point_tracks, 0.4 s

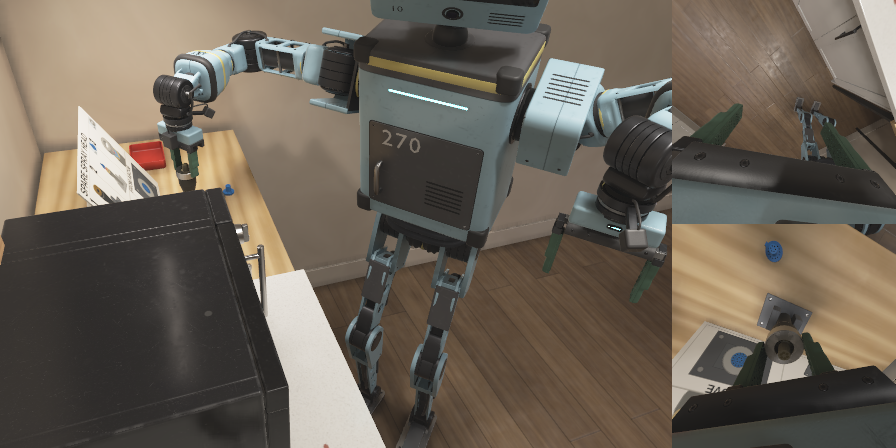R -386 -143 1359, -3 80 60, 83 36 -44, 49. L 372 78 768, -3 80 60, -87 -32 38, 110. Base. Camera 1710, 4 -80 -60
0: (178.4, 125.0, 1.287)
1: (175.8, 163.3, 1.374)
2: (194.7, 171.8, 1.344)
10: (619.3, 209.3, 0.696)
11: (544.7, 261.1, 0.793)
12: (638.8, 292.8, 0.743)
base: (0.000, 0.000, 0.000)

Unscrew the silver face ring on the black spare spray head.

0: (178.0, 125.3, 1.285)
1: (173.2, 169.2, 1.350)
2: (195.6, 166.6, 1.364)
10: (619.0, 211.0, 0.696)
11: (544.4, 262.4, 0.793)
12: (638.5, 294.2, 0.744)
